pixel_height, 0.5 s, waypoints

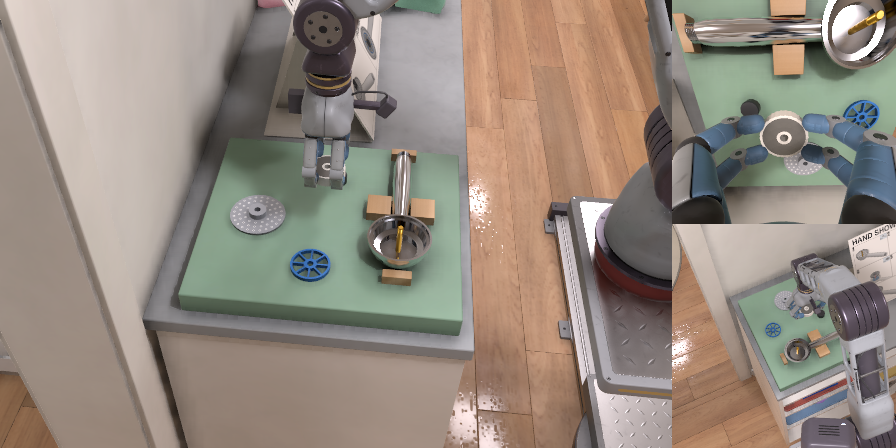R -2 683 784, 0 100 0, -10 0 -99, 36, tips 18 -26 130, 18 26 130, -18 26 130, -18 -26 131. Camera 785, 1 71 70, 100 -2 0

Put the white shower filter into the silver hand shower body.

R385206108499499499485t500503499i500494497m500492497r500508497
